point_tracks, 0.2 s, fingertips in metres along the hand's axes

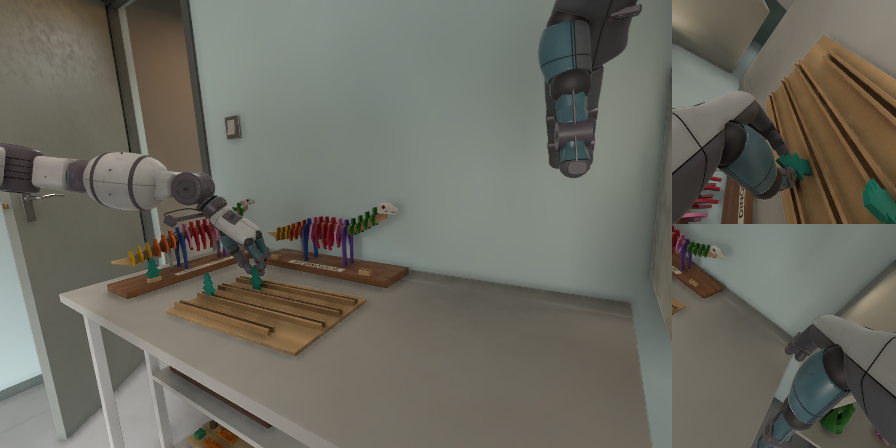R 234 -69 352, 6 98 18, 51 -19 84, 119, tips 21 -14 152, 30 130 154, 6 130 155. L -208 114 900, 25 86 45, -87 -1 50, 7, tips 21 -38 152, 24 -77 154, 8 -54 88. Base. Camera 338, -6 -98 -18
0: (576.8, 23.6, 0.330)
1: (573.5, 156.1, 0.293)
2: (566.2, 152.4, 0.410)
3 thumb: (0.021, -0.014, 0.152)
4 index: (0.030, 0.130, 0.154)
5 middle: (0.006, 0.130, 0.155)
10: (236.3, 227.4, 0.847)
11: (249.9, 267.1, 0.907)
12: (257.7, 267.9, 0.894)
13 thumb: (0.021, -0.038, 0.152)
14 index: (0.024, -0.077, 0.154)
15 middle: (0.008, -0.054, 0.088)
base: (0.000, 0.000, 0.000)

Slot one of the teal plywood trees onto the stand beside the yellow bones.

0: (577.0, 23.3, 0.329)
1: (573.6, 155.9, 0.293)
2: (566.3, 152.2, 0.410)
10: (237.9, 218.3, 0.861)
11: (252.1, 258.0, 0.920)
12: (257.9, 258.5, 0.910)
13 thumb: (0.022, -0.045, 0.151)
14 index: (0.024, -0.069, 0.152)
15 middle: (0.008, -0.054, 0.085)
